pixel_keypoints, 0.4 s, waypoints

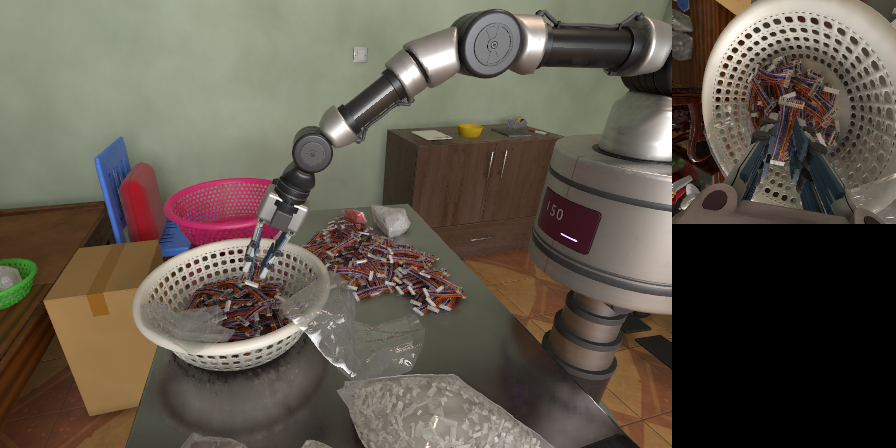R -158 76 768, -45 82 36, 89 37 26, 21. Camera 1311, 1 -90 -43

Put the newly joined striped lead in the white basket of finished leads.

R443513523414580524423585516
